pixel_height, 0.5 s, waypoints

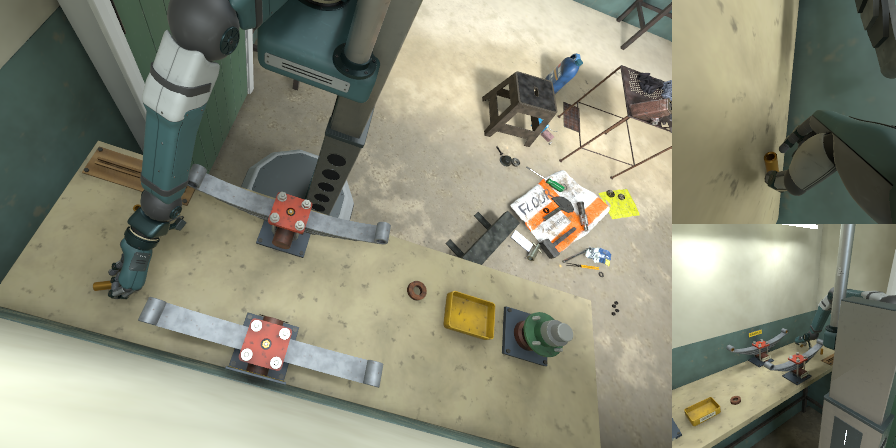R -335 840 160, -71 69 -14, 19 0 -98, 20, tips 15 23 124, 15 71 126, 6 44 75. Base. Camera 866, 19 91 37, 98 -21 0

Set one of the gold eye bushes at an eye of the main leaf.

R109283014500502500486t500509501i500489500m500500500
